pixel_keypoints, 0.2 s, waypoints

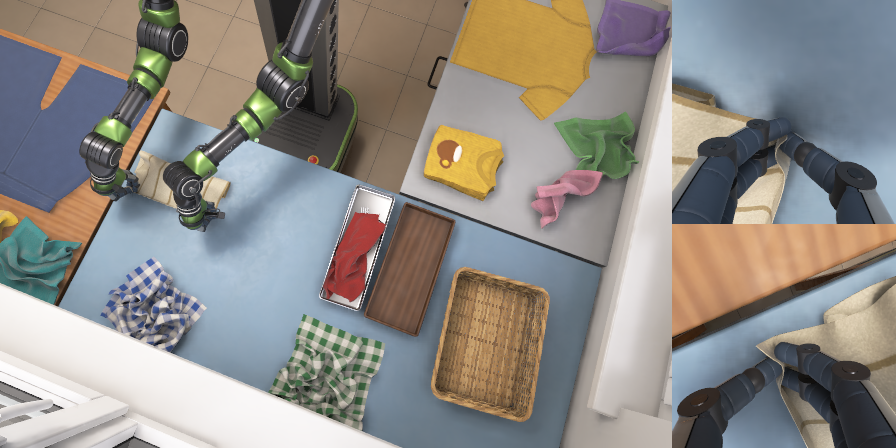R -616 -110 1300, 5 8 100, 61 -79 3, 0, tips 0 -10 144, 12 1 146, -12 1 146. L -376 -21 1282, 5 7 100, -18 98 -6, 0, tips 0 3 145, 12 -3 147, -12 -3 147. Base. Camera 1268, 1 -23 -97

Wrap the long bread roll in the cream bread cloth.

R273434501291451501297440502t500495501i500512501m500512500 L358483500372495500374485500t500511500i500490499m500489500 B500500500
